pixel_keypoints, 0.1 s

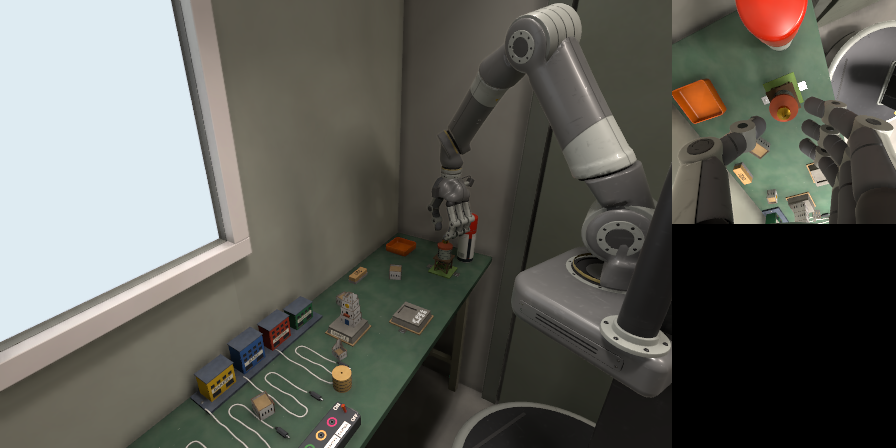R 355 14 1190, 5 91 42, 48 35 -81, 45, tips 0 -35 176, 30 33 178, 0 33 178, -30 33 178. Camera 1361, -5 -91 -42

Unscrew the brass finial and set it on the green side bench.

R611457503603504501614513506t500505500i500496500m500496500r500496500
